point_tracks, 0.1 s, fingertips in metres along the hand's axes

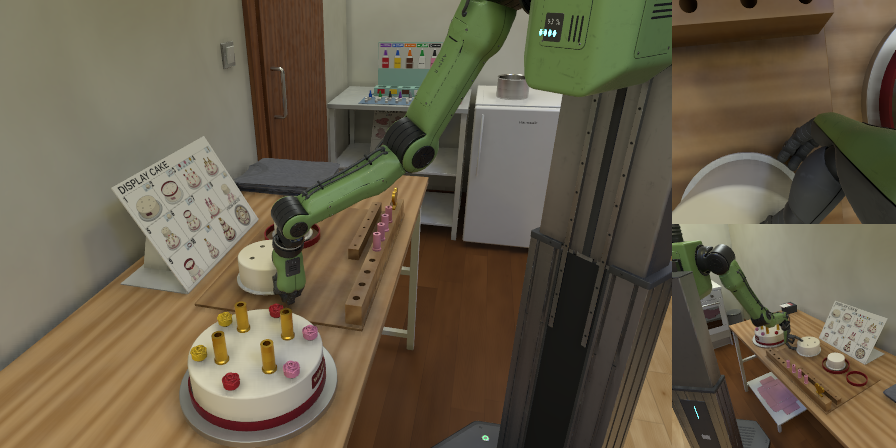R -126 127 1168, -42 23 88, 30 95 -10, 64, tips 15 2 125, 24 82 126, 6 80 125, -10 40 66. Base. Camera 676, -3 -90 -44
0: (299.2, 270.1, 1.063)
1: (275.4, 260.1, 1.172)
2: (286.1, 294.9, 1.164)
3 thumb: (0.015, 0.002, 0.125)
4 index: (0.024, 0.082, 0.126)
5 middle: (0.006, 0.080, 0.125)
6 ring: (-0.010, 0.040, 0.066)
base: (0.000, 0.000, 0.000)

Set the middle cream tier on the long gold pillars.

0: (299.6, 269.8, 1.063)
1: (276.8, 263.0, 1.171)
2: (285.4, 291.2, 1.165)
3 thumb: (0.015, 0.015, 0.125)
4 index: (0.024, 0.079, 0.126)
5 middle: (0.006, 0.077, 0.125)
6 ring: (-0.010, 0.040, 0.063)
